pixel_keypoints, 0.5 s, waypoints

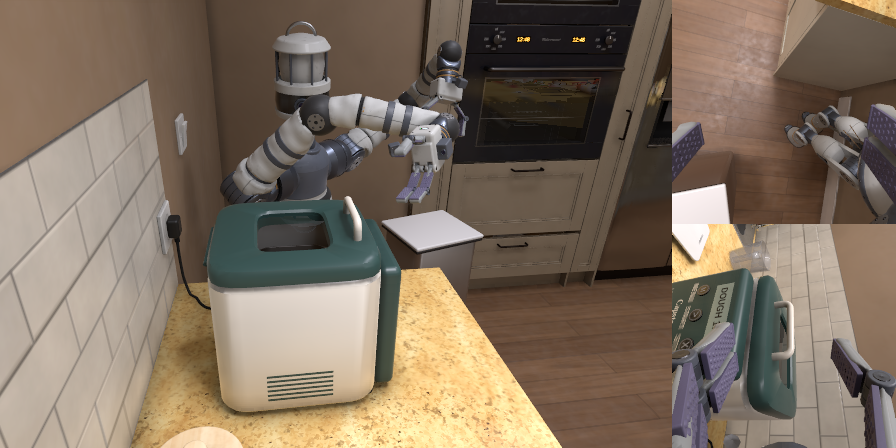R 125 -88 832, -46 50 -74, -22 -86 -45, 78. L 304 -261 1337, -9 100 -1, -92 -9 -38, 120. Camera 578, 1 -91 -42

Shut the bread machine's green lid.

R589387499574469504563377493 L608301500584357500624369500
